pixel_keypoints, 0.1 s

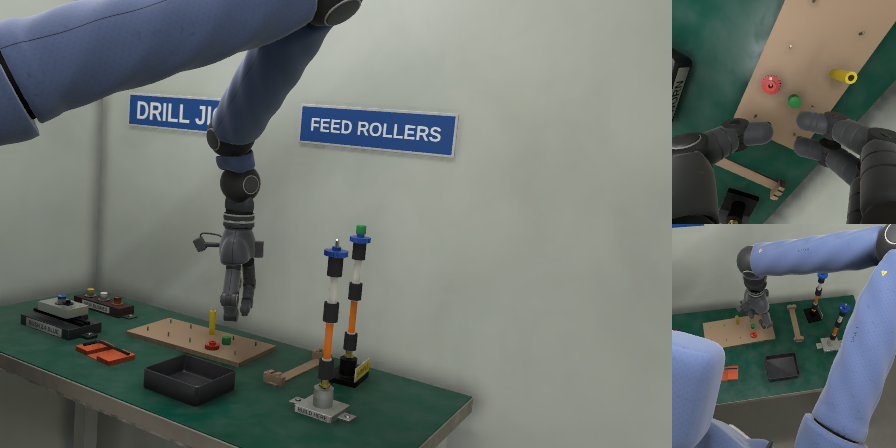R -198 182 1281, -6 99 14, 3 -13 99, 22, tips 0 -23 158, 15 22 160, -15 21 160. Camera 441, 9 -99 -13

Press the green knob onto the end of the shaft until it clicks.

R399565513393657513396648513t500499500i500500500m500500500
